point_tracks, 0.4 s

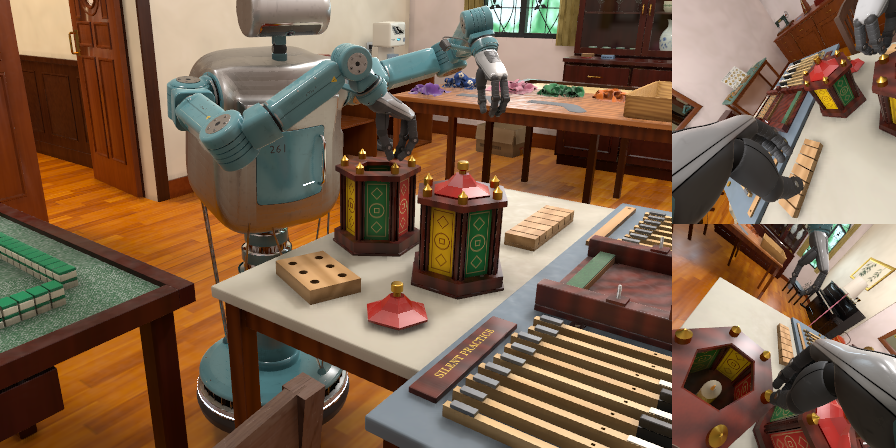R 124 -150 1329, 1 94 34, 94 -13 33, 3, tips 15 37 125, 21 56 126, 3 56 126. L 367 -274 1502, 1 94 34, -35 -32 88, 32, tips 15 -23 124, 24 -71 125, 7 -71 125. Base. Camera 544, -1 -94 -34
0: (394.8, 95.1, 1.288)
1: (388.7, 152.8, 1.326)
2: (398.6, 151.7, 1.333)
3: (0.015, 0.037, 0.125)
4: (0.021, 0.056, 0.126)
5: (0.003, 0.056, 0.126)
10: (492.1, 56.8, 1.461)
11: (482.2, 106.7, 1.525)
12: (494.5, 110.2, 1.479)
13: (0.015, -0.023, 0.124)
14: (0.024, -0.071, 0.125)
15: (0.007, -0.071, 0.125)
base: (0.000, 0.000, 0.000)

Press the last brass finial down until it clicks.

0: (394.7, 98.2, 1.290)
1: (388.7, 155.7, 1.328)
2: (398.3, 154.7, 1.335)
3: (0.015, 0.038, 0.125)
4: (0.021, 0.055, 0.126)
5: (0.004, 0.056, 0.126)
10: (492.1, 56.9, 1.461)
11: (482.2, 106.8, 1.525)
12: (494.5, 110.3, 1.479)
13: (0.015, -0.023, 0.125)
15: (0.006, -0.071, 0.125)
